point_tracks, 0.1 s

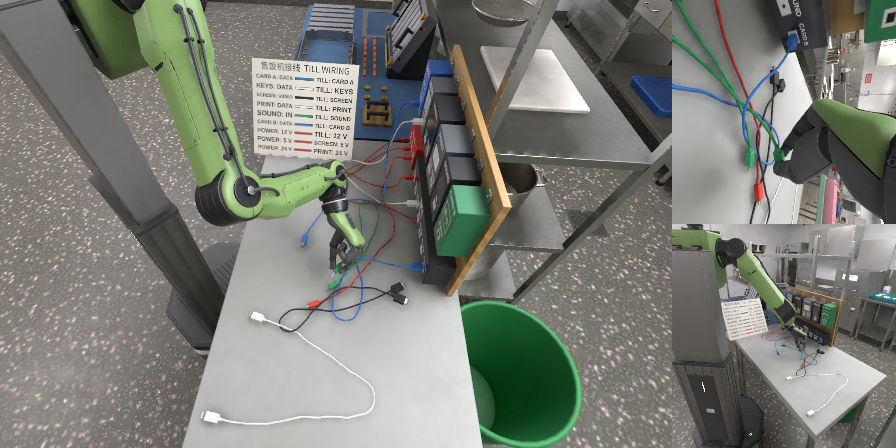R 3 105 844, -39 90 22, 89 43 -18, 0, tips 15 37 124, 16 60 125, 6 45 63, -10 43 56. Base. Camera 1628, 2 -61 -79
0: (355.7, 222.1, 0.817)
1: (332.7, 263.8, 0.845)
2: (339.9, 267.4, 0.842)
3: (0.015, 0.037, 0.124)
4: (0.016, 0.060, 0.125)
5: (0.006, 0.045, 0.063)
6: (-0.010, 0.043, 0.056)
base: (0.000, 0.000, 0.000)

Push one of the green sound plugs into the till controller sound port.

0: (357.9, 216.9, 0.819)
1: (338.0, 260.4, 0.846)
2: (345.8, 263.2, 0.845)
3: (0.016, 0.047, 0.121)
4: (0.017, 0.051, 0.122)
